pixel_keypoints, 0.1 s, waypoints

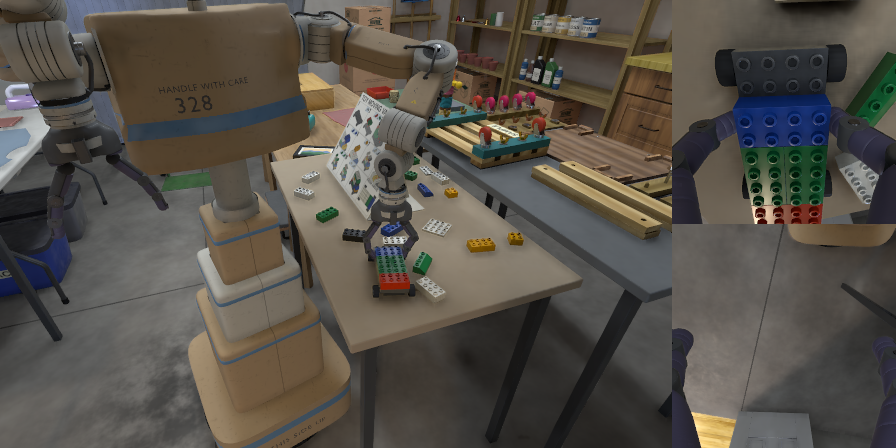R -350 -13 590, 3 84 54, 86 -30 41, 126, tips 0 -74 146, 0 74 147. L 128 70 912, 3 85 53, 100 -3 -1, 56, tips 0 36 145, 0 -37 146. Base. Camera 604, -3 -84 -54

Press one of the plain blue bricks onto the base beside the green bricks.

R246376499i500500500 L554481504564543504539544504t500468490i500546482 B499500500
